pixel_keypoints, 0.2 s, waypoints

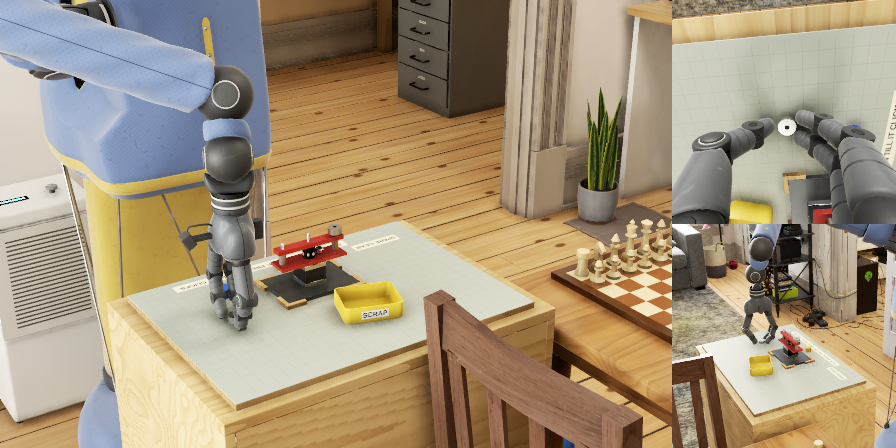R -161 140 1801, 1 91 41, -41 -37 84, 25, tips 0 -24 177, 15 24 178, -15 23 178. Camera 894, -1 -91 -41

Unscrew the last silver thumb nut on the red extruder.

R396527500405638499395618501t500499500i500499500m500501500
